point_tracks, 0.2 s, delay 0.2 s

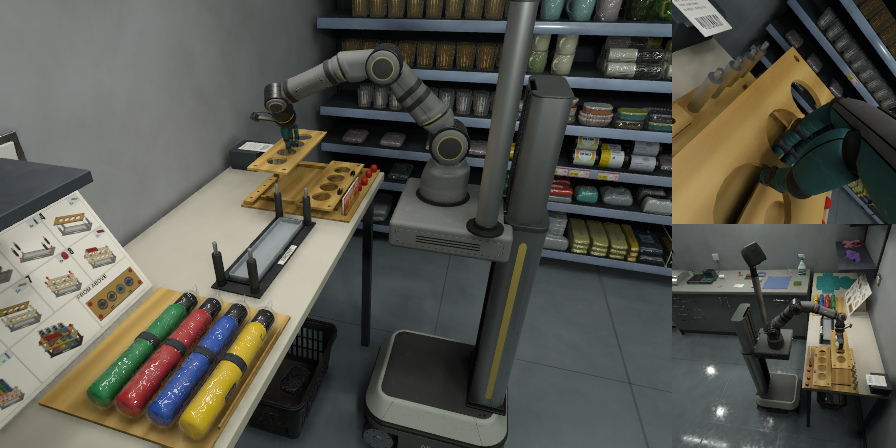R -143 -240 1423, 1 86 51, 31 -49 81, 6, tips 13 29 105, 18 48 105, 4 49 106. Base. Camera 1524, -2 -86 -51
0: (287.4, 109.8, 1.361)
1: (288.3, 148.7, 1.412)
2: (291.5, 145.7, 1.434)
3: (0.013, 0.029, 0.105)
4: (0.018, 0.048, 0.105)
5: (0.004, 0.049, 0.106)
base: (0.000, 0.000, 0.000)

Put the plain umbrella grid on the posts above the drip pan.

0: (282.6, 121.6, 1.262)
1: (284.6, 162.5, 1.316)
2: (287.3, 159.9, 1.333)
3: (0.014, 0.041, 0.101)
4: (0.018, 0.040, 0.103)
5: (0.004, 0.044, 0.104)
